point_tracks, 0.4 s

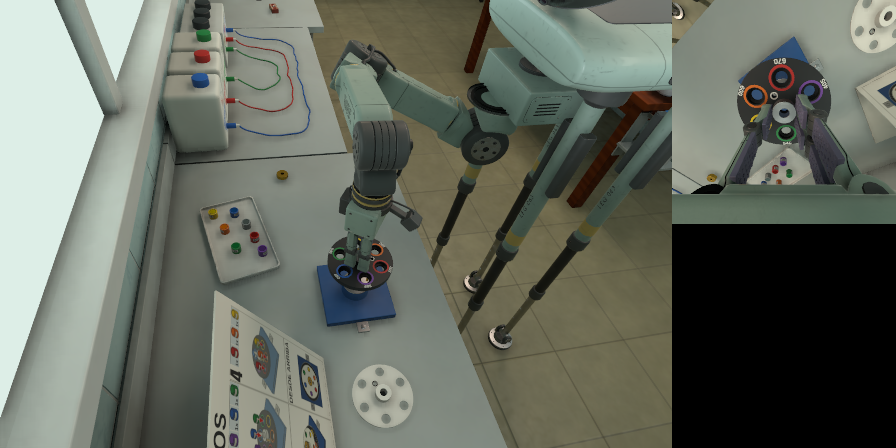R 47 54 738, -6 66 75, -41 67 -62, 29. Base. Camera 1541, 6 -66 -75
0: (368.3, 207.1, 0.649)
1: (365.2, 242.8, 0.754)
2: (355.5, 261.6, 0.723)
base: (0.000, 0.000, 0.000)

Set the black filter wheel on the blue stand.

0: (367.5, 208.7, 0.654)
1: (363.6, 246.0, 0.755)
2: (355.7, 261.0, 0.731)
